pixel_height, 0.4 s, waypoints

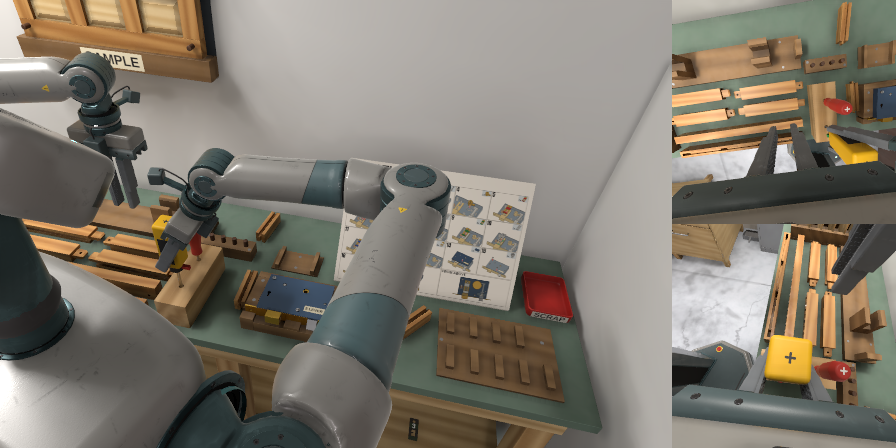R -310 650 663, -48 87 10, 21 0 98, 42. L -411 574 751, 0 100 -1, 98 0 -21, 24. Base. Camera 805, 3 64 77, 100 -5 0

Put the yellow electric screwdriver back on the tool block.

R171263133500500500488 L125199231 B500500500
